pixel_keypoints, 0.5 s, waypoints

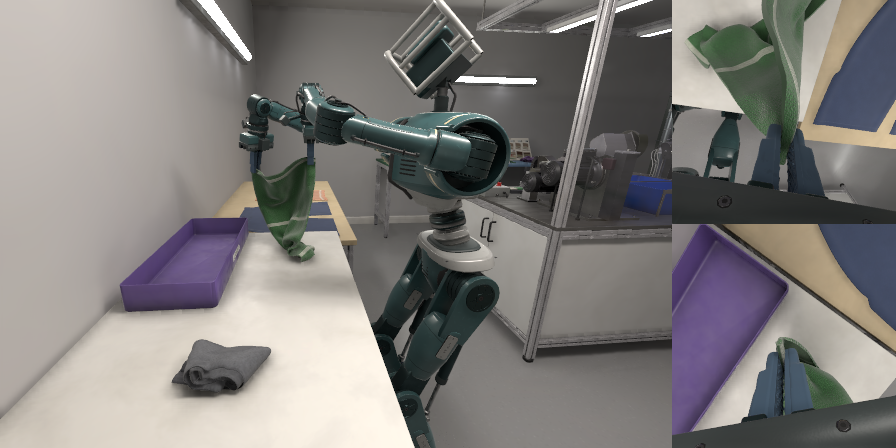R -279 -191 1128, -18 88 45, 58 -27 77, 4. L -85 -212 1090, -4 87 50, -12 -50 86, 8. Base. Camera 1276, 1 -95 -30

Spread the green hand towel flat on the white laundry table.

R424324476416378482418377477 L481317492480370500481373509 B500500500
